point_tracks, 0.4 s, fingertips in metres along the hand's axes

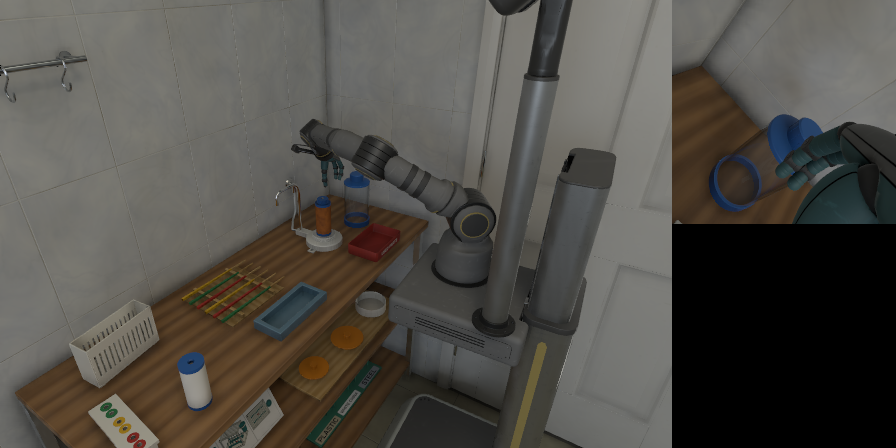R -15 -144 1445, 2 87 49, 54 -42 73, 56, tips 13 5 104, 17 73 106, 3 73 105. Base. Camera 783, -2 -88 -48
0: (329.6, 143.5, 1.387)
1: (324.1, 183.0, 1.417)
2: (336.8, 174.9, 1.473)
3 thumb: (0.013, 0.005, 0.104)
4 index: (0.017, 0.073, 0.106)
5 middle: (0.003, 0.073, 0.105)
base: (0.000, 0.000, 0.000)

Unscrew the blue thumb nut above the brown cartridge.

0: (321.0, 160.1, 1.378)
1: (314.7, 198.3, 1.415)
2: (329.4, 192.0, 1.455)
3 thumb: (0.013, 0.011, 0.104)
4 index: (0.017, 0.070, 0.106)
5 middle: (0.003, 0.067, 0.106)
